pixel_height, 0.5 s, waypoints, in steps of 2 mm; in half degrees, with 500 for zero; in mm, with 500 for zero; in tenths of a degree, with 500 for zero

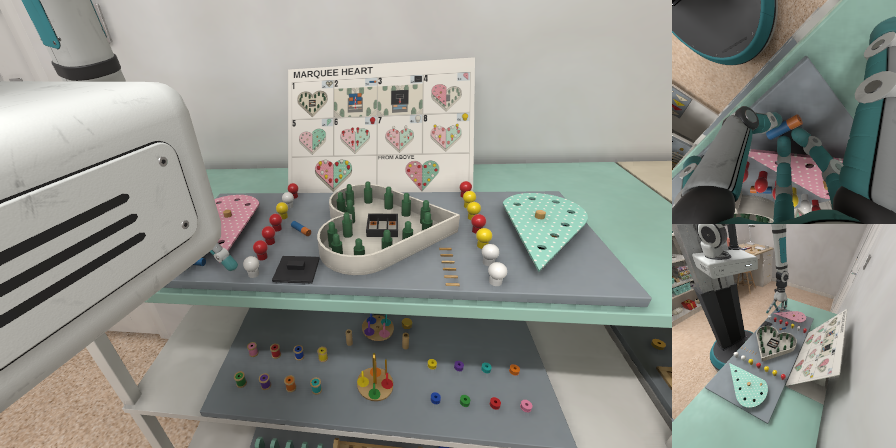R -282 342 492, 12 99 4, 25 -7 97, 20, tips 0 -18 146, 113 -37 129, 11 14 146, -11 15 146, -112 -37 129. Base. Camera 1179, -4 52 85, 100 8 0

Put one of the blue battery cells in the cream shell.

R186259417496500510501t500500500i500500500m500500500r500500500l500500500 B500500500
